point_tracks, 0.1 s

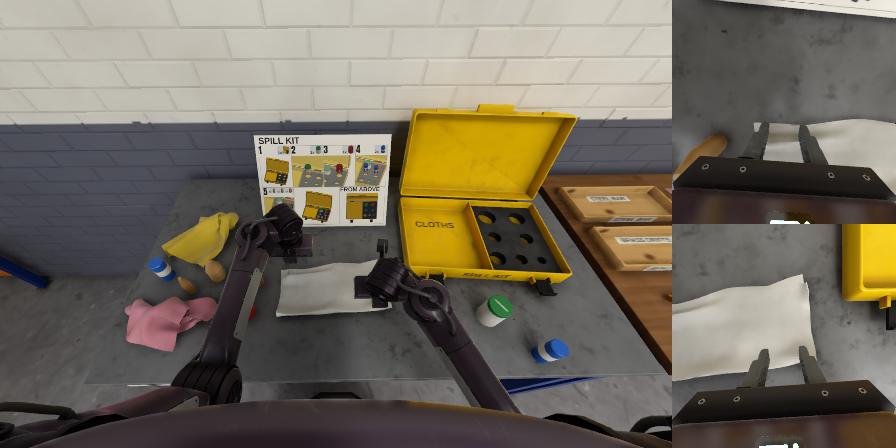R 98 179 683, 0 35 94, 100 -1 0, 41. L -118 109 767, 0 55 84, 100 -1 1, 41. Base. Head 0 52. Camera 717, 0 -62 -78
0: (379.2, 284.9, 0.571)
1: (360.6, 291.0, 0.683)
2: (383.7, 290.7, 0.683)
10: (289.2, 239.8, 0.667)
11: (305.4, 259.9, 0.767)
12: (284.7, 260.0, 0.767)
base: (0.000, 0.000, 0.000)
head: (0.000, 0.899)

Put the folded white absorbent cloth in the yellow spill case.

0: (373.4, 295.8, 0.558)
1: (354.2, 296.3, 0.673)
2: (379.1, 296.1, 0.674)
10: (295.0, 240.4, 0.671)
11: (311.0, 260.0, 0.771)
12: (289.1, 260.1, 0.771)
